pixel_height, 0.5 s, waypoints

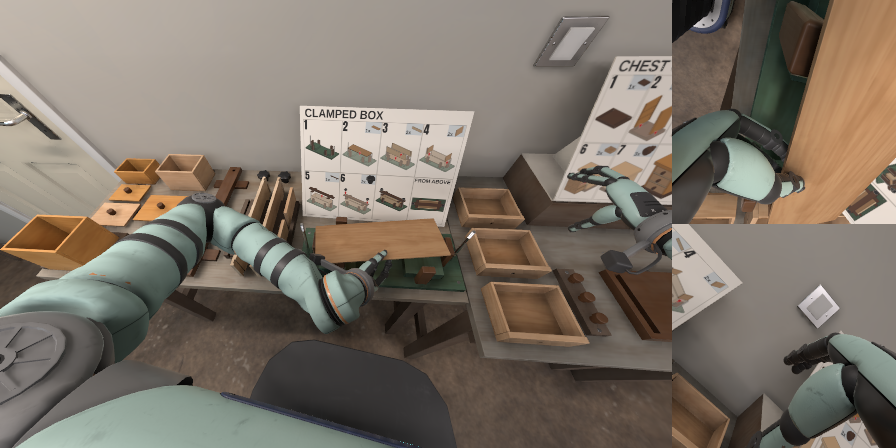R 443 331 279, 4 82 58, 6 -58 82, 81, tips 13 -10 103, 18 89 104, 3 90 105. L 94 454 232, 57 7 82, -18 -96 21, 0, tips 11 -32 105, 22 -41 104, 1 -45 106. Base. Head 12 48. Camera 549, -2 81 58, 100 3 0

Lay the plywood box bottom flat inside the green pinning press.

R574201217500500500500t500500500i500500500m500500500 L382256091492506492500t508474488i495509495m504513492 B500500500
